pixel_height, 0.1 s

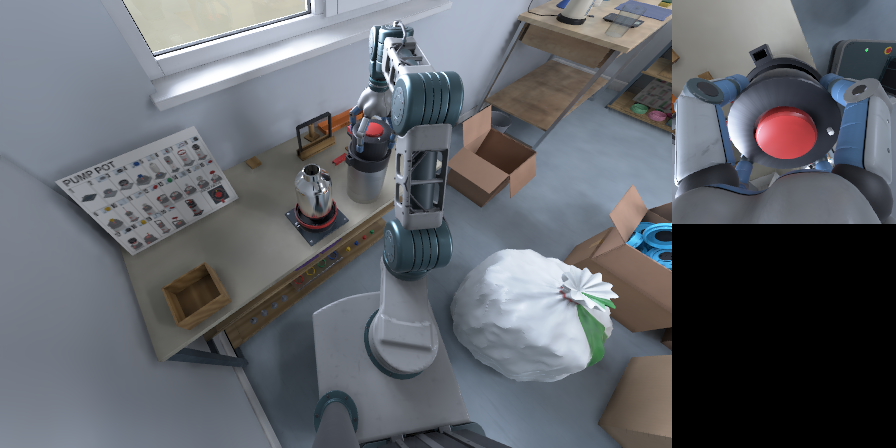R 120 510 678, 0 100 0, -57 0 -82, 124, tips 0 -71 158, 72 0 158, 0 72 158, -71 0 158. Base. Camera 787, 0 84 54, 100 0 0

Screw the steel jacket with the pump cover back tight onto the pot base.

R371135277500500500485t500523499i464500498m500462497r537500497 B500500500
